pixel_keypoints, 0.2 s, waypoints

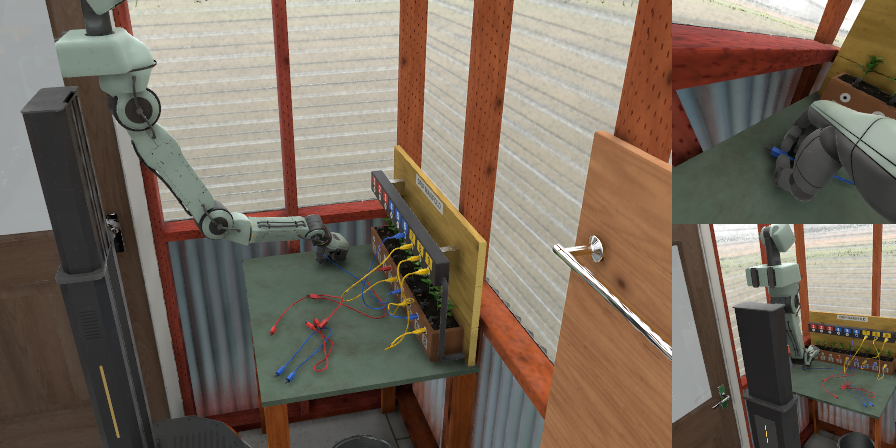R -29 130 2224, -18 72 67, 80 -29 52, 0, tips 22 41 130, 25 67 132, 8 53 90, -13 48 80. Base. Camera 1121, -2 -89 -45

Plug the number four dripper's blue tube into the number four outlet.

R497514499t503521487i504481485m500500496r500500496 B500500500
